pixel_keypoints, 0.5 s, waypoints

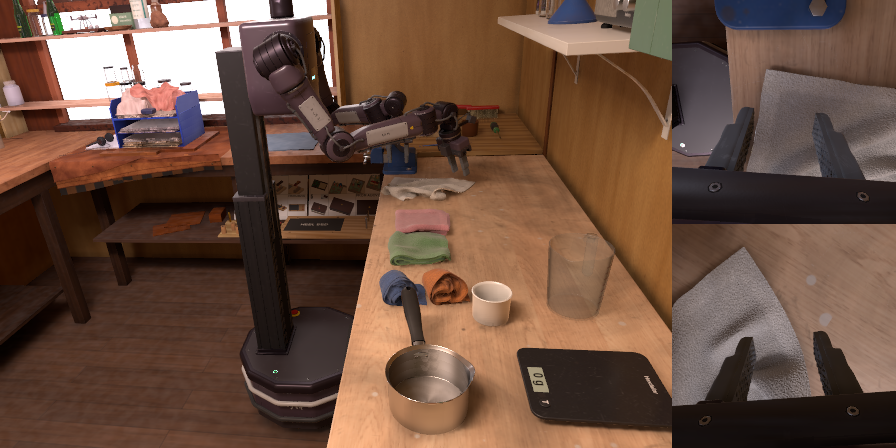R 412 -179 1649, 35 80 48, 47 30 -83, 46. L 223 -233 1781, 12 82 56, 96 4 -26, 47. Base. Camera 1514, -7 -91 -42

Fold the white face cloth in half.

R615370509617415508629421507 L560357501570403503552404499 B500500500
